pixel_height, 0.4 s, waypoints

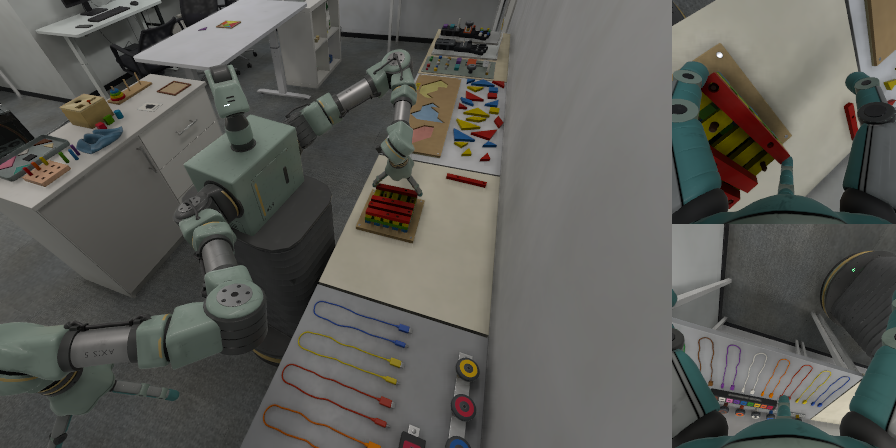R -445 641 141, 0 100 0, 49 0 87, 142, tips 0 -108 127, 96 55 129, -96 55 129. L 189 746 854, 18 89 43, 32 -46 83, 142, tips 0 80 146, 82 -41 141, -79 -39 143. Base. Camera 838, -4 75 66, 100 5 0

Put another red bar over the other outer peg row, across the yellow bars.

R118397197t500499499i500500500m500500500 L399178090t500504498i489503505m510503503 B500500500
